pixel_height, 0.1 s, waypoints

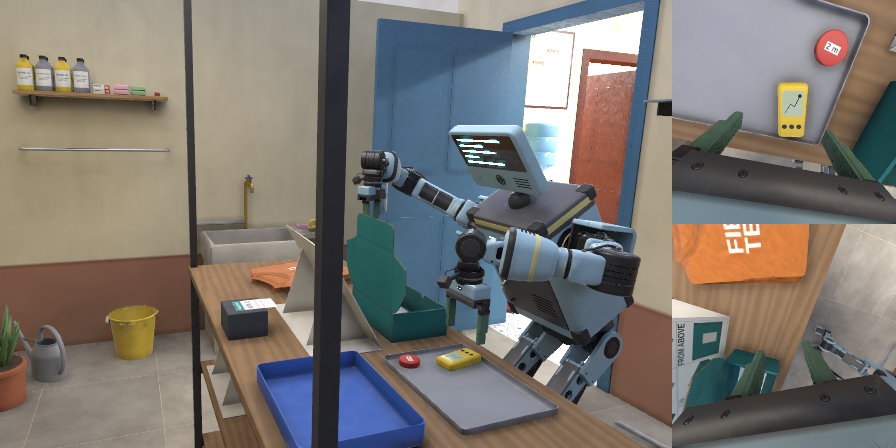R 131 301 1759, 0 100 0, 62 0 79, 50. L 323 461 1161, 0 100 0, -37 0 93, 110. Base. Camera 560, 0 18 98, 100 -3 0

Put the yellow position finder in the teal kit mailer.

R370219258 L463331092500500500500 B500500500
